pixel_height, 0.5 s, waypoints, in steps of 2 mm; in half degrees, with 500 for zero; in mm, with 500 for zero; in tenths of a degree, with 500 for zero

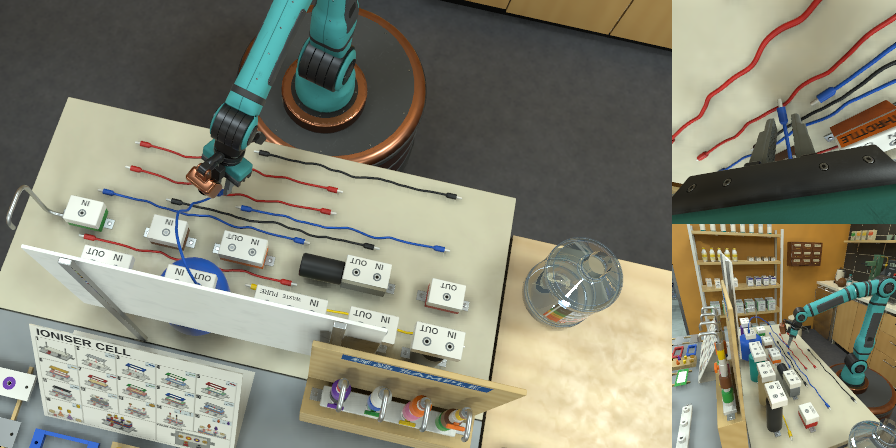R -181 1661 670, -18 96 -22, 78 0 -62, 21. Base. Camera 2494, 5 94 33, 100 -5 0

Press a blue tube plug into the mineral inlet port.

R218193404499501500500 B499500500
